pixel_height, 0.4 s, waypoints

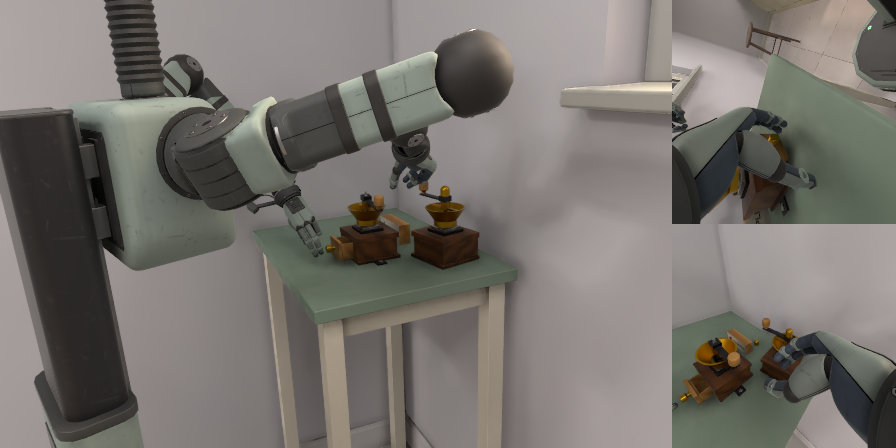R 114 225 1025, -38 76 52, 81 1 58, 25, tips 13 21 104, 20 58 105, 5 58 105, -8 34 55. L -84 397 1185, 34 93 13, -35 0 94, 74, tips 12 4 105, 20 -82 105, 6 -83 105, -8 -33 55. Base. Camera 429, -2 28 96, 100 7 0

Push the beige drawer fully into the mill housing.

R401182204500500500501t500500500i500500500m500500500r500499500 L323243031500500500501t500500500i500500500m500500500r500500500 B500500500
